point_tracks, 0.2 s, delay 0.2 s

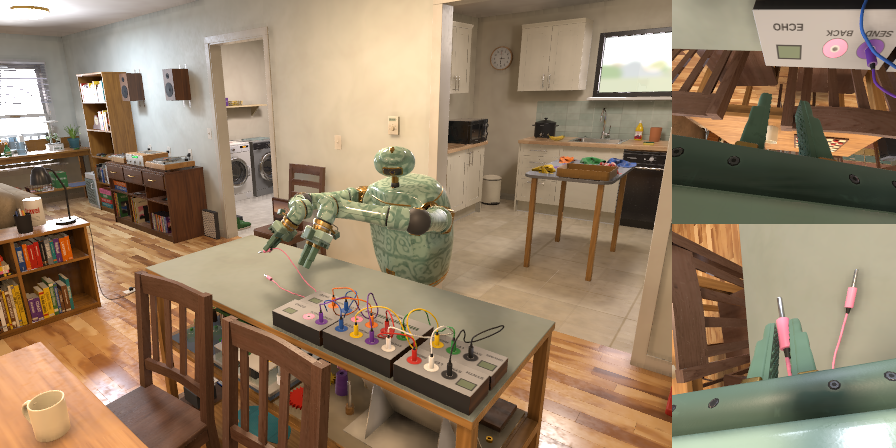R -269 97 1816, -65 73 21, 51 21 84, 12. L -105 131 1522, -42 91 -5, 55 21 -81, 27. Base. Camera 758, -3 -96 -28
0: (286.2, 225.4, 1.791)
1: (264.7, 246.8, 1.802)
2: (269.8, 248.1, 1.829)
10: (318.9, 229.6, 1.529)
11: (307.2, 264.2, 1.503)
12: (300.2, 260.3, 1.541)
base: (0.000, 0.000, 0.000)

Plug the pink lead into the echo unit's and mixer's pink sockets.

0: (288.8, 207.1, 1.777)
1: (268.1, 230.2, 1.770)
2: (271.4, 232.3, 1.785)
10: (318.9, 229.5, 1.529)
11: (307.3, 264.0, 1.504)
12: (300.3, 260.1, 1.542)
